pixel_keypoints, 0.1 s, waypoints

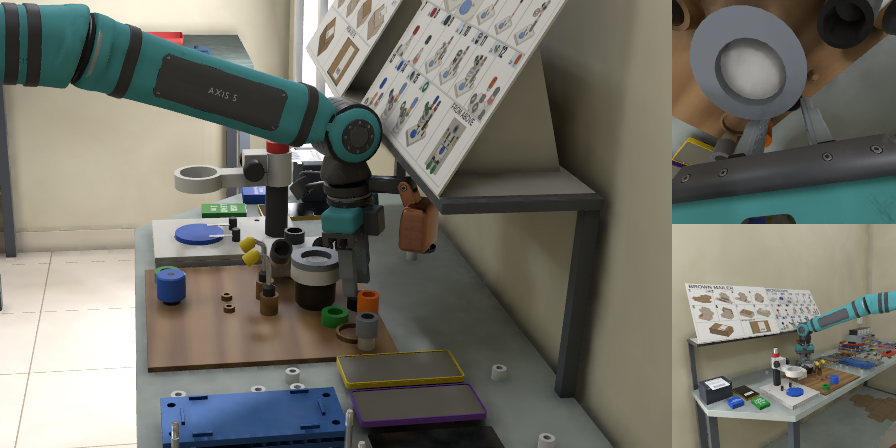R 29 82 1445, 8 94 33, 36 -34 87, 40. Camera 637, 4 -94 -35

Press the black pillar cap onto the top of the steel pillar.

R513466504514595503527572503
